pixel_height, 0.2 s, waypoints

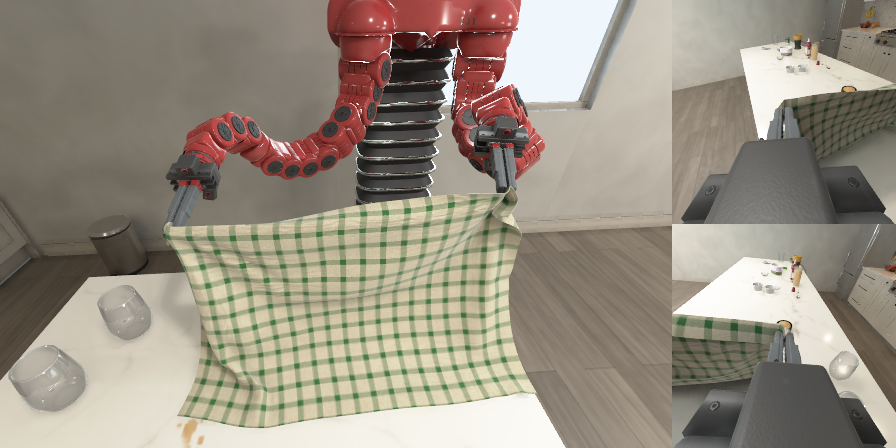R -271 284 414, -2 30 -95, -100 0 2, 2. L 266 234 440, -24 28 -93, -97 0 25, 2. Camera 582, -1 57 82, 100 2 0

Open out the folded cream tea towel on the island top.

R197241221525504498498 L478211264533514489498
